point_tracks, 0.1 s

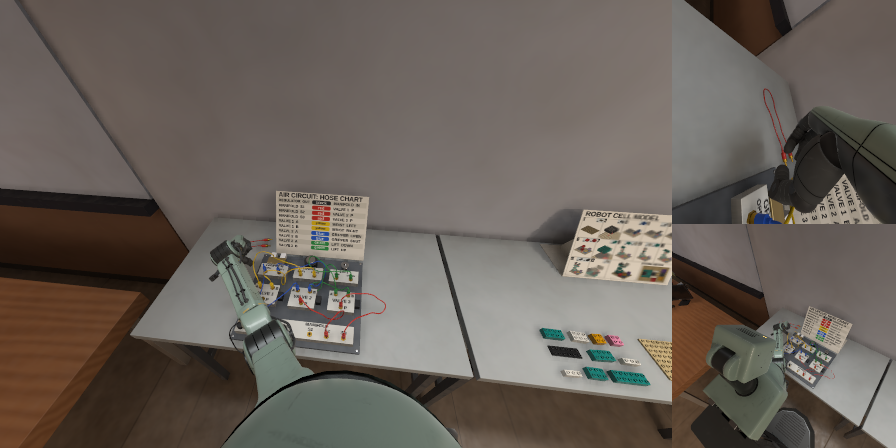R -372 142 996, 29 46 84, -61 -59 53, 11, tips 22 35 129, 23 78 130, 8 52 89, -13 48 79. Base. Head 3 44. Camera 889, 0 -72 -69
0: (229.0, 245.7, 0.896)
1: (249.5, 258.7, 0.988)
2: (246.5, 253.9, 1.004)
3: (0.022, 0.035, 0.129)
4: (0.023, 0.078, 0.130)
5: (0.008, 0.052, 0.089)
6: (-0.013, 0.048, 0.079)
base: (0.000, 0.000, 0.000)
head: (0.053, 0.769)

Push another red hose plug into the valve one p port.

0: (229.5, 245.4, 0.899)
1: (249.8, 258.5, 0.991)
2: (246.9, 253.7, 1.008)
3: (0.022, 0.035, 0.128)
4: (0.024, 0.078, 0.130)
6: (-0.013, 0.049, 0.079)
base: (0.030, 0.000, 0.000)
